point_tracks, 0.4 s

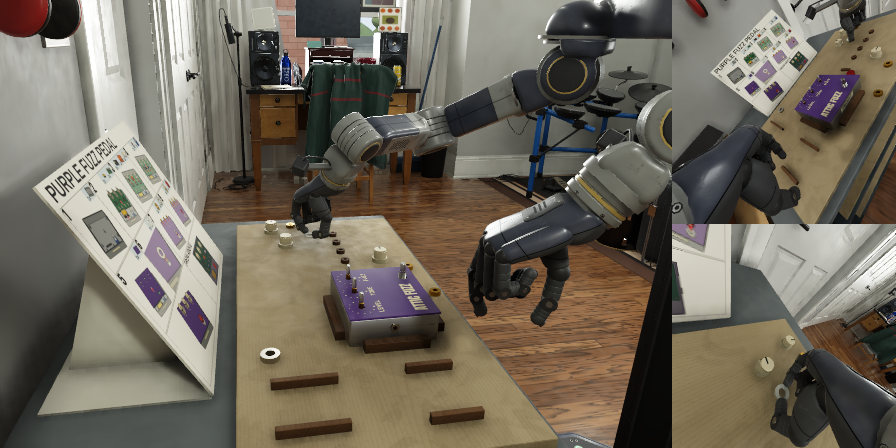R -49 26 1025, 0 95 32, -65 -25 72, 8, tips 18 30 107, 18 63 108, 6 44 64, -10 41 57, -22 41 51. L 186 91 560, -3 94 35, 97 12 -23, 28, tips 15 -17 124, 15 -76 125, 6 -43 74, -10 -40 66, -21 -39 59. Base. Camera 405, 1 -94 -34
0: (309.2, 176.8, 0.986)
1: (314.7, 238.2, 1.015)
2: (305.9, 234.4, 1.035)
3: (0.018, 0.030, 0.107)
4: (0.018, 0.063, 0.108)
5: (0.006, 0.044, 0.064)
6: (-0.010, 0.041, 0.057)
7: (-0.022, 0.041, 0.051)
10: (526.4, 201.4, 0.518)
11: (531.8, 311.1, 0.554)
12: (485.6, 304.3, 0.565)
13: (0.015, -0.017, 0.124)
14: (0.015, -0.076, 0.125)
15: (0.006, -0.043, 0.074)
16: (-0.010, -0.040, 0.066)
17: (-0.021, -0.039, 0.059)
base: (0.000, 0.000, 0.000)

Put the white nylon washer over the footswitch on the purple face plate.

0: (309.1, 175.2, 0.984)
1: (313.3, 236.1, 1.016)
2: (307.1, 233.4, 1.030)
3: (0.018, 0.036, 0.104)
4: (0.019, 0.056, 0.105)
5: (0.006, 0.045, 0.063)
6: (-0.010, 0.042, 0.056)
10: (526.1, 201.5, 0.518)
11: (531.5, 311.2, 0.554)
12: (485.4, 304.4, 0.565)
13: (0.015, -0.018, 0.124)
15: (0.006, -0.043, 0.075)
